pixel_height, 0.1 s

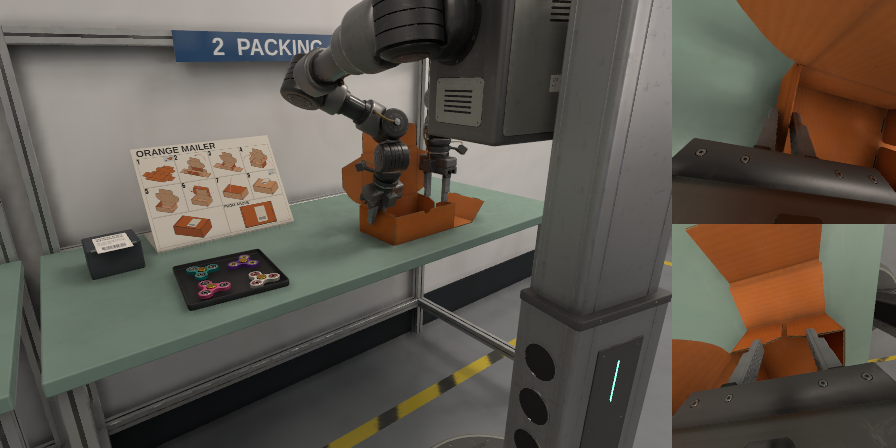R 295 347 1263, -1 100 1, 55 1 -84, 60. L 99 378 1148, -17 90 41, 83 -10 55, 18. Base. Camera 434, -1 32 95, 100 3 0

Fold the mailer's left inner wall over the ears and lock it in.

R435198074499500500502 L373225032493500509491 B500500500
